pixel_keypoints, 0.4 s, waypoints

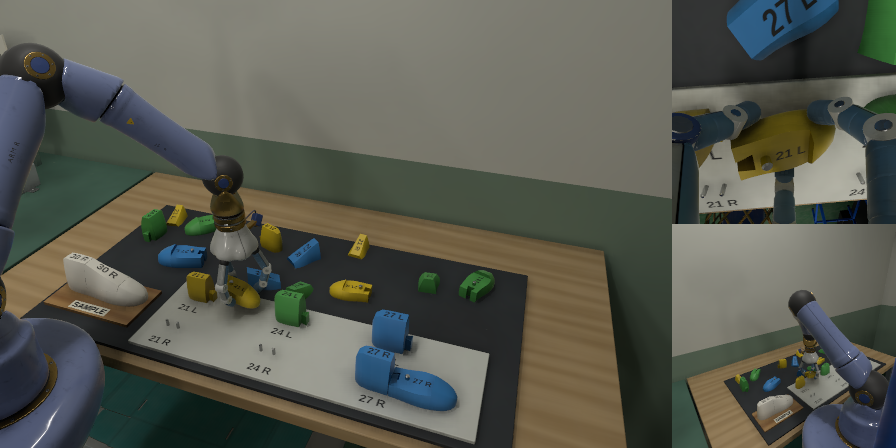R -193 132 1086, 5 87 48, 60 36 -71, 49, tips 0 -29 145, 26 14 145, -33 19 146. Base. Camera 731, 0 -85 -52

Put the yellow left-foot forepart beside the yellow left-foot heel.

R401529501400592499413612510t499502500i489500497m517494495 B500500500
